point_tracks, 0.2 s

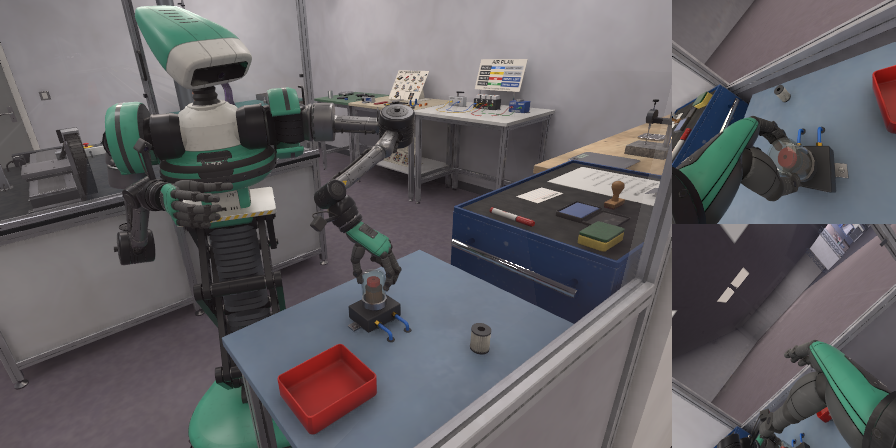R -224 -58 798, 100 -5 2, 4 33 -94, 96, tips 15 -12 123, 21 106 124, 4 106 125, -13 107 122, -28 104 102. L 86 131 943, 6 91 40, -91 -12 39, 48, tips 16 -16 124, 24 -80 125, 6 -78 125, -10 -42 56, -22 -42 51. Base. Camera 611, -7 -91 -41
0: (157.5, 195.6, 0.795)
1: (226.1, 185.6, 0.852)
2: (212.5, 201.3, 0.743)
3: (0.015, -0.012, 0.123)
4: (0.021, 0.106, 0.124)
5: (0.004, 0.106, 0.125)
6: (-0.013, 0.107, 0.122)
7: (-0.028, 0.104, 0.102)
10: (371.5, 232.6, 0.895)
11: (358.7, 277.3, 0.956)
12: (386.8, 282.4, 0.930)
13: (0.016, -0.016, 0.124)
14: (0.024, -0.080, 0.125)
15: (0.006, -0.078, 0.125)
16: (-0.010, -0.042, 0.056)
17: (-0.022, -0.042, 0.051)
base: (0.000, 0.000, 0.000)

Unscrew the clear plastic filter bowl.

0: (157.2, 195.4, 0.795)
1: (225.9, 185.3, 0.853)
2: (212.2, 200.9, 0.743)
10: (370.5, 231.4, 0.892)
11: (360.2, 280.0, 0.939)
12: (383.2, 277.6, 0.942)
13: (0.019, -0.044, 0.117)
14: (0.023, -0.063, 0.123)
15: (0.006, -0.064, 0.121)
16: (-0.011, -0.043, 0.056)
